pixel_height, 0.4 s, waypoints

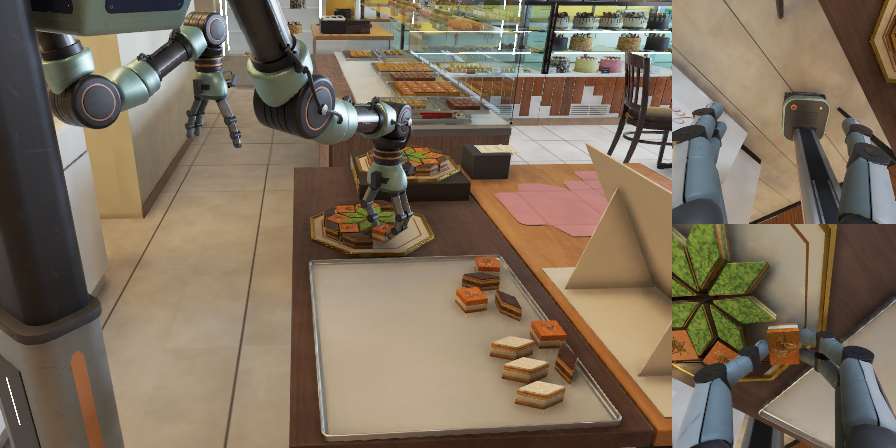R 108 497 1100, 0 100 -1, 75 0 -66, 29, tips 0 -23 145, 12 22 146, -12 23 146. L -278 344 1266, 0 100 0, 80 0 -60, 126, tips 0 75 145, 12 -74 147, -12 -74 147. Base. Camera 546, 0 41 91, 100 -1 0

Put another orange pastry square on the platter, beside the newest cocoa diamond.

R382233032500500500485t500508498i500493498m500495499 L213135203 B500500500
